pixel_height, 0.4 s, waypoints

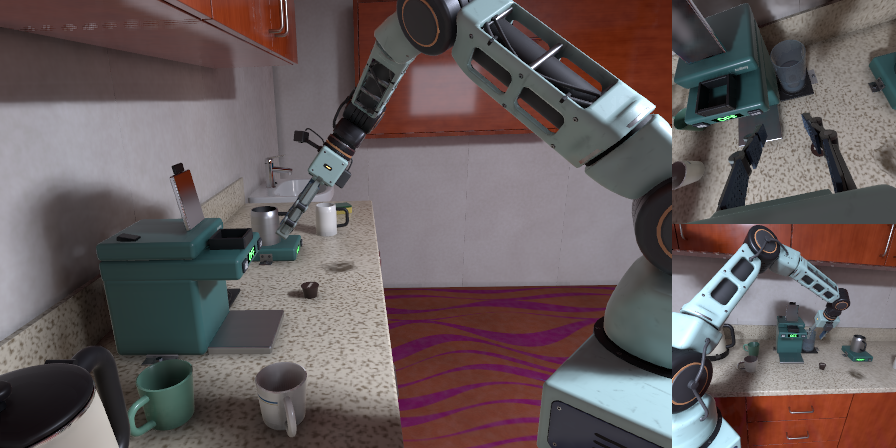R -112 254 899, -60 80 -4, 0 4 100, 64. Camera 449, -1 28 96, 100 4 0

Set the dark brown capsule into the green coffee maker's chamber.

R306264081504505467500
